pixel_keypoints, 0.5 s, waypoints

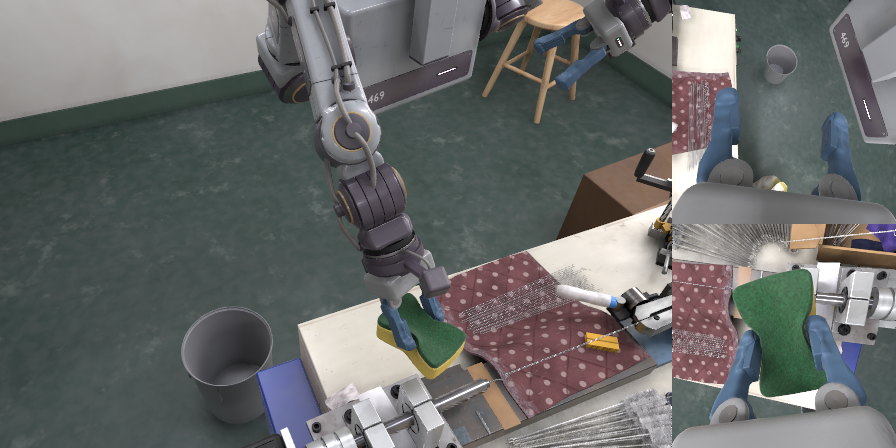R 100 122 653, 34 86 37, -72 50 -48, 37. L 310 -230 766, -75 48 45, -12 -77 63, 72. Base. Camera 1512, 0 -70 -72

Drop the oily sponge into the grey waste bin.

R551524500595631498567668502
